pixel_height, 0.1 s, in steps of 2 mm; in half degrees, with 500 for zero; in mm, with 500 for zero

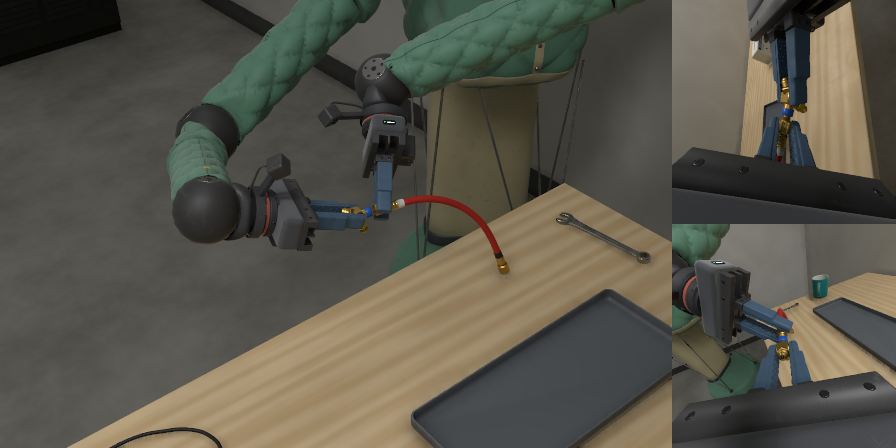R -12 674 915, 90 31 30, 32 -1 -95, 15. L 31 674 930, -6 49 -87, -14 86 49, 15. Camera 1663, -3 60 80, 100 5 0

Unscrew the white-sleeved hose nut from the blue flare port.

R351215494500500501485 L381208494535500514485
